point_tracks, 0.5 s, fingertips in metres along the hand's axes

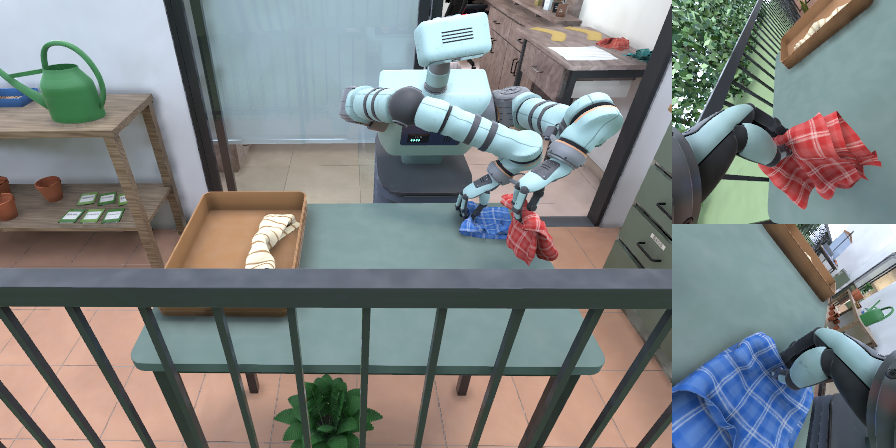R 340 -19 1076, 4 81 59, -100 1 5, 0, tips 14 36 103, 17 49 105, 4 49 105. L 366 -19 829, 4 82 57, 90 -27 34, 0, tips 8 -39 101, 19 -43 104, 5 -50 106. Base. Camera 1468, -2 -81 -59
0: (477.5, 174.0, 1.005)
1: (474.0, 215.5, 1.075)
2: (465.8, 215.6, 1.077)
3 thumb: (0.014, 0.036, 0.103)
4 index: (0.017, 0.049, 0.105)
5 middle: (0.004, 0.049, 0.105)
10: (538.0, 156.7, 0.761)
11: (527.4, 211.7, 0.832)
12: (519.7, 214.4, 0.825)
13 thumb: (0.008, -0.039, 0.101)
14 index: (0.019, -0.043, 0.104)
15 middle: (0.005, -0.050, 0.106)
base: (0.000, 0.000, 0.000)

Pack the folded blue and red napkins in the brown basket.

0: (480.6, 164.7, 0.990)
1: (476.6, 207.6, 1.060)
2: (468.3, 207.7, 1.061)
3 thumb: (0.014, 0.037, 0.103)
4 index: (0.018, 0.045, 0.105)
5 middle: (0.004, 0.046, 0.105)
10: (538.0, 156.7, 0.761)
11: (527.4, 211.6, 0.832)
12: (519.7, 214.3, 0.825)
13 thumb: (0.017, -0.061, 0.089)
14 index: (0.016, -0.027, 0.095)
15 middle: (0.004, -0.036, 0.100)
